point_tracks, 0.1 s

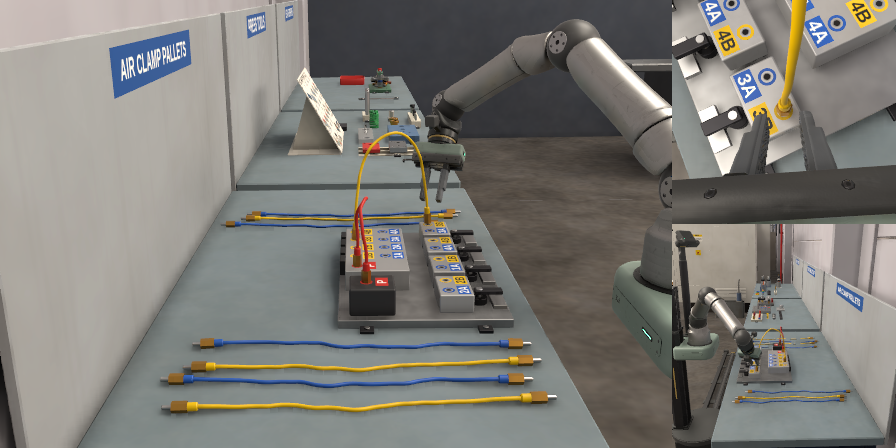R 214 -64 1669, -21 94 -26, -92 -11 37, 26. Base. Camera 552, -2 -95 -30
0: (439.8, 145.8, 1.700)
1: (440.2, 195.7, 1.660)
2: (420.3, 193.7, 1.677)
base: (0.000, 0.000, 0.000)

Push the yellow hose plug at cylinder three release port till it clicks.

0: (437.0, 152.2, 1.684)
1: (437.2, 202.7, 1.645)
2: (418.2, 200.9, 1.662)
